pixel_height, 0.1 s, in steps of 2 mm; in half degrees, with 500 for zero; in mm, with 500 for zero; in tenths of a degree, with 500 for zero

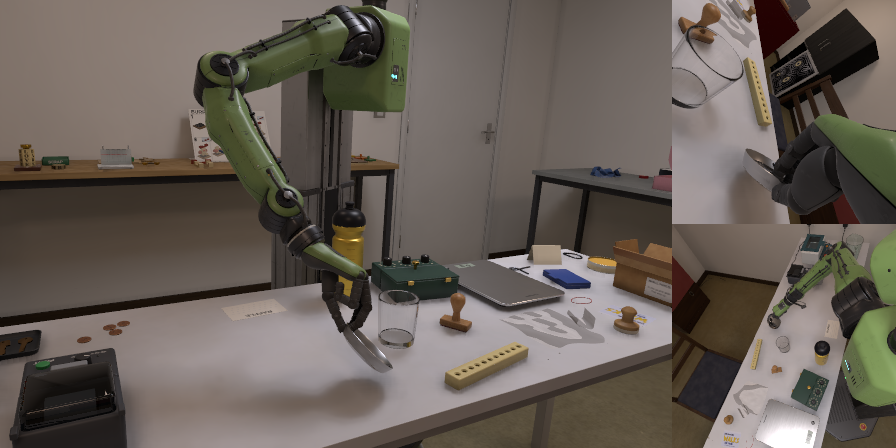R 30 357 769, 6 93 -36, 98 -12 -14, 0, tips 15 41 124, 24 54 125, 7 55 126, -10 43 56. Base. Camera 1196, 1 24 97, 100 -4 0

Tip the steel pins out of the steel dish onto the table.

R348327414492501505501t502513495i498491496m499492496r499500500 B500500500
